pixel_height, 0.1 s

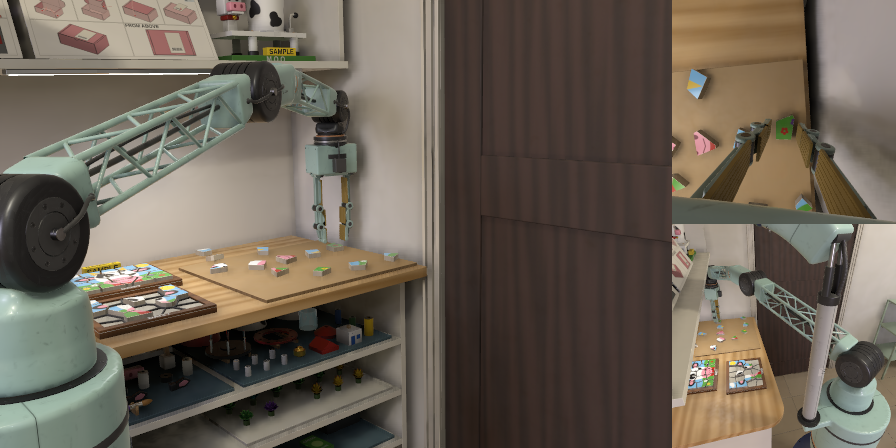R -19 369 1850, 0 100 0, 90 0 44, 51. Base. Camera 425, -1 18 98, 100 3 0

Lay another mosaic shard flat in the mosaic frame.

R333235046 B500500500
